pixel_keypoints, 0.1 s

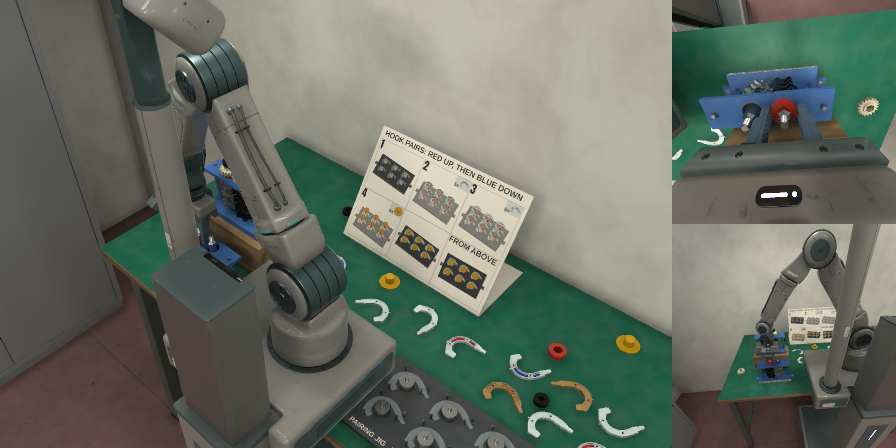R -317 25 1521, 1 75 66, -75 -44 50, 36. Base. Camera 1971, -1 -75 -66

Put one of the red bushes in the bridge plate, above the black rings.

R355454500372523498355505502 B500500500
